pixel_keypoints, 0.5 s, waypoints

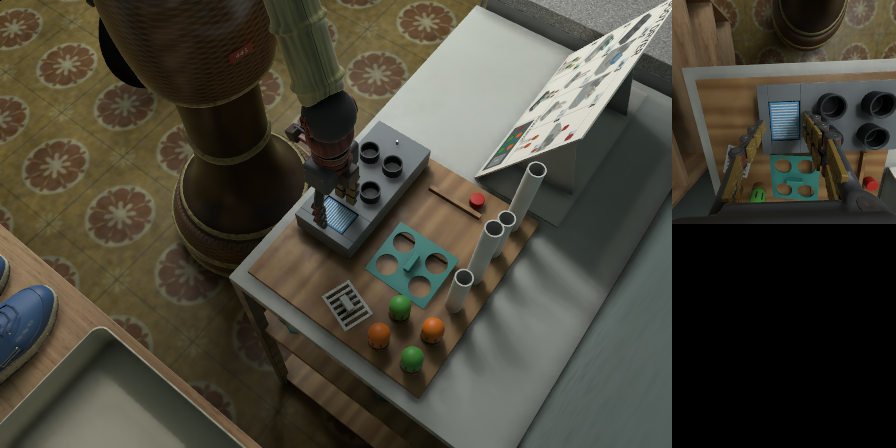R -4 -32 1121, 2 46 89, 61 -71 35, 61. Camera 1067, -3 -47 -88

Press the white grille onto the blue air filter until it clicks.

R499452423490519435512490426
